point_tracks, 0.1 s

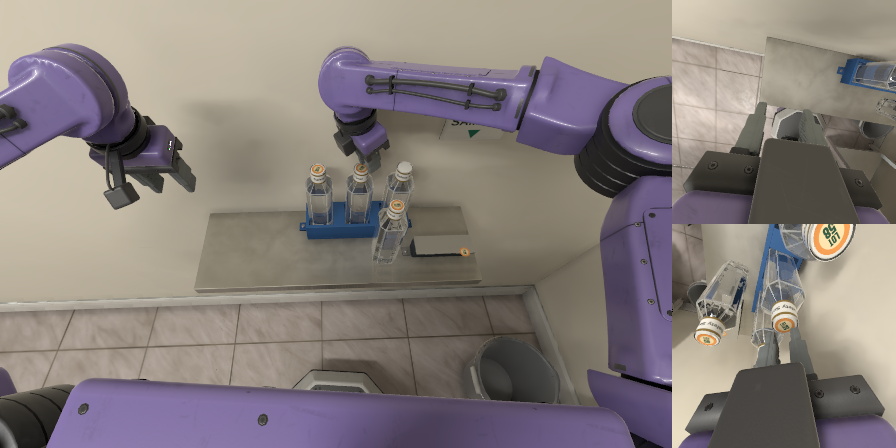R 68 -127 618, 25 36 90, -53 -72 44, 18. L -274 -70 516, -1 33 94, 100 -3 2, 44. Base. Head 3 59. Camera 706, 0 -52 -85
0: (357.6, 120.8, 0.510)
1: (374.1, 166.2, 0.609)
2: (363.2, 154.4, 0.626)
10: (127.0, 139.8, 0.403)
11: (191.4, 180.9, 0.516)
12: (153.1, 182.0, 0.515)
base: (0.000, 0.000, 0.000)
head: (0.051, 1.021)

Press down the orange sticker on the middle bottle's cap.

0: (357.4, 121.1, 0.511)
1: (374.0, 166.6, 0.610)
2: (363.0, 154.7, 0.627)
10: (127.3, 139.5, 0.403)
11: (191.6, 180.7, 0.517)
12: (153.3, 181.8, 0.516)
head: (0.049, 1.021)
